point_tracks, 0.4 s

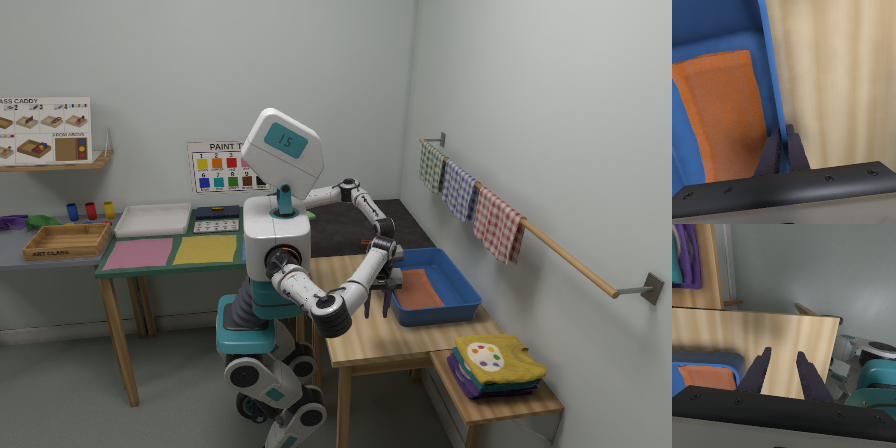R 126 282 1463, -4 83 56, -100 2 -9, 47. L 187 240 1747, 7 89 45, -98 14 -13, 12. Base. Camera 1024, 2 -90 -44
0: (378.1, 283.4, 1.396)
1: (385.1, 311.6, 1.466)
2: (364.3, 312.4, 1.460)
10: (383.9, 259.4, 1.693)
11: (380.3, 287.1, 1.745)
12: (388.6, 285.8, 1.749)
base: (0.000, 0.000, 0.000)

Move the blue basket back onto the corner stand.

0: (378.1, 283.4, 1.396)
1: (385.1, 311.6, 1.466)
2: (364.4, 312.4, 1.460)
10: (383.9, 259.4, 1.693)
11: (381.8, 286.9, 1.746)
12: (387.0, 286.1, 1.748)
